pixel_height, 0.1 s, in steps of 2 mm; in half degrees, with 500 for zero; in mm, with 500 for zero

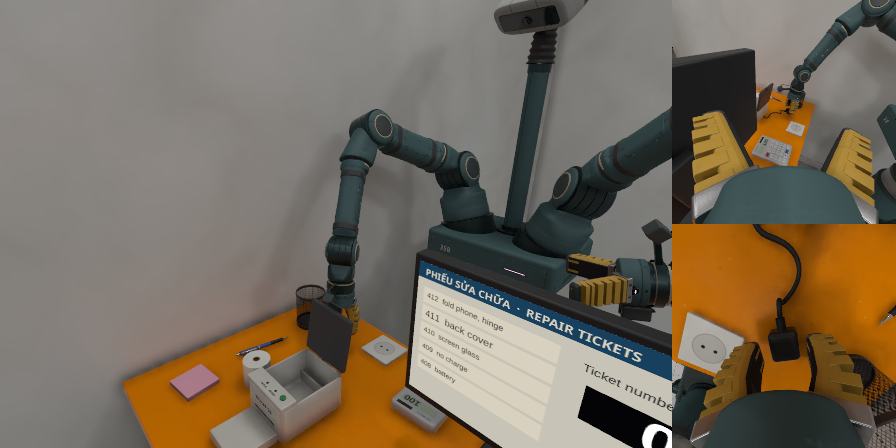R 13 549 811, -3 99 -13, -98 -1 19, 48. L 376 273 546, -87 15 47, 48 3 88, 87. Camera 1356, 0 32 95, 100 -1 0

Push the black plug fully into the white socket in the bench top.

R338332394500500500499 L567276542500500500501
